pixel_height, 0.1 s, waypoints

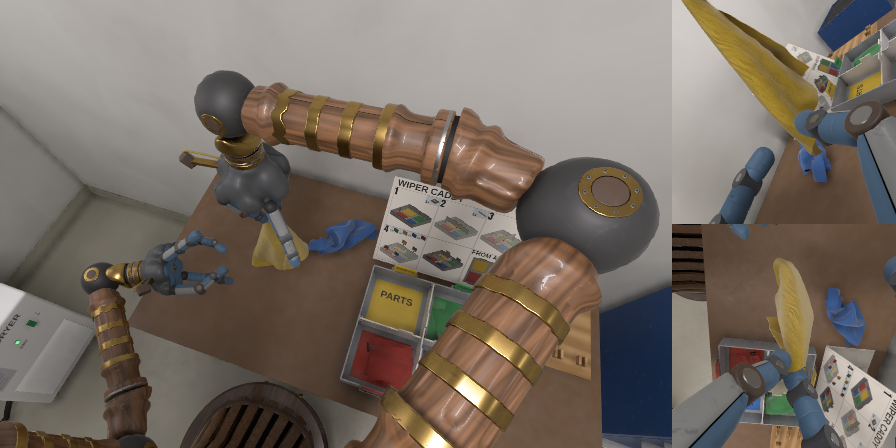R -139 612 353, 0 100 0, 84 0 55, 0, tips 0 -4 181, 115 0 177, -1 11 184, -115 0 177. L -283 814 340, 98 0 18, 18 0 -98, 33, tips 0 27 179, 140 0 163, 0 -26 179, -145 0 159. Base. Camera 1090, 0 88 48, 100 0 0

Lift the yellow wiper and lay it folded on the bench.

R266212478500509500500t500534476i501500500m502447458r499500500 L222261278500494500499t500500500i503500498m500499500r499500499 B500501500
